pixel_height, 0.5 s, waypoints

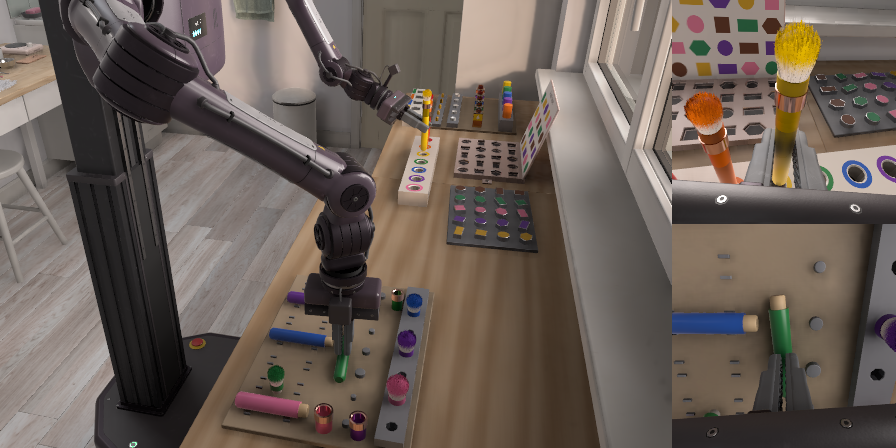R 9 647 745, 0 100 0, 99 0 -14, 3. L 232 577 1523, 83 42 -38, -42 0 -91, 15. Base. Camera 692, 0 50 87, 100 0 0

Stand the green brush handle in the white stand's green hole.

R342349037500500500503 L424125116500500500485 B500500500
